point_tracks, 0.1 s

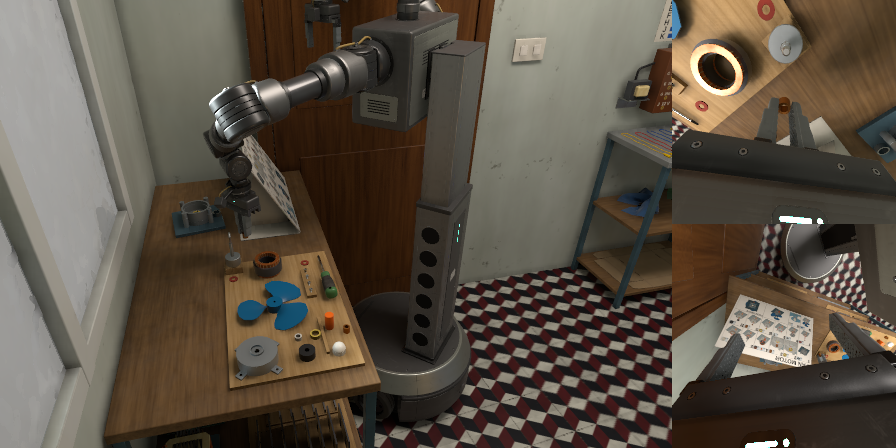R -40 -558 1520, 3 86 52, 70 35 -62, 110. L -264 18 1401, 2 86 52, -77 -31 55, 15. Base. Camera 842, -2 -86 -52
0: (320.8, 3.0, 1.458)
1: (308.5, 42.2, 1.561)
2: (337.0, 47.4, 1.480)
10: (238.5, 192.4, 1.339)
11: (239.6, 227.4, 1.411)
12: (247.7, 231.3, 1.392)
base: (0.000, 0.000, 0.000)

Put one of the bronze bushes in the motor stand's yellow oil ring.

0: (320.8, 2.9, 1.458)
1: (308.5, 42.2, 1.561)
2: (337.0, 47.3, 1.480)
10: (227.3, 185.9, 1.375)
11: (229.2, 220.5, 1.446)
12: (236.2, 223.9, 1.429)
base: (0.000, 0.000, -0.001)
